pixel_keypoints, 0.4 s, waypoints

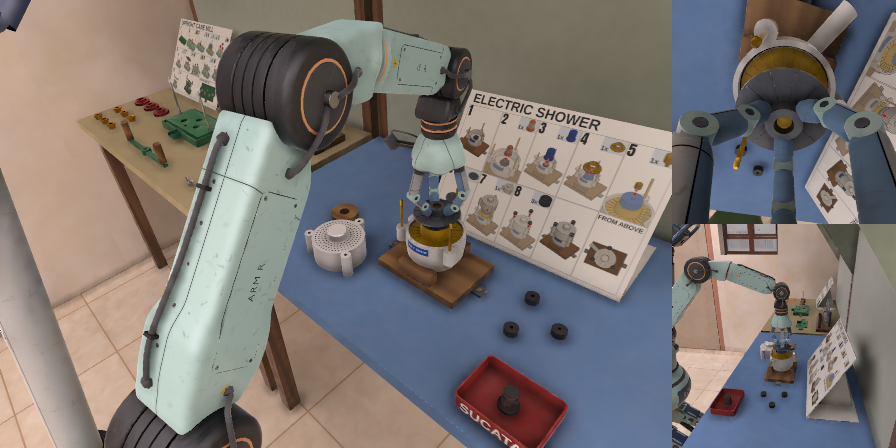R 188 -35 843, 11 79 60, 88 -35 31, 25, tips 0 -20 146, 18 10 147, -19 10 146. Camera 658, -11 -79 -60

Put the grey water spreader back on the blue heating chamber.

R601388503592477505606468500t500507497i492495496m508495496
